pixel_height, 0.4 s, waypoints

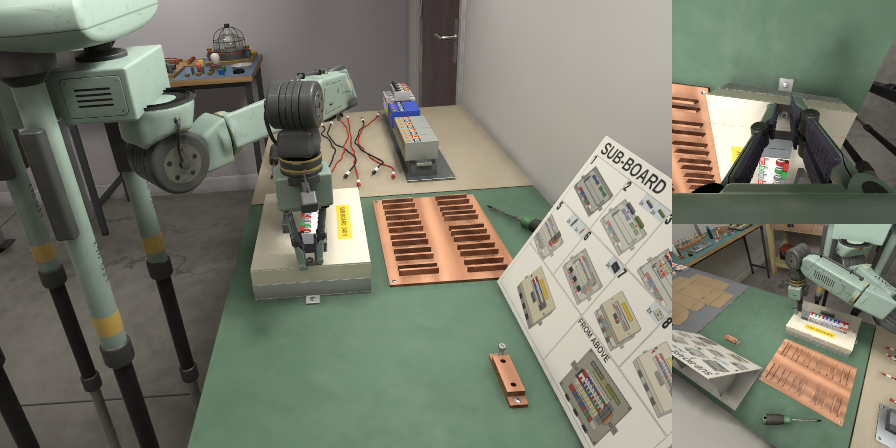R -72 446 748, -1 100 0, -99 -1 -16, 16. Base. Camera 527, -3 47 88, 100 6 0

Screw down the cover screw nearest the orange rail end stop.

R311251082501407499500 B499500500
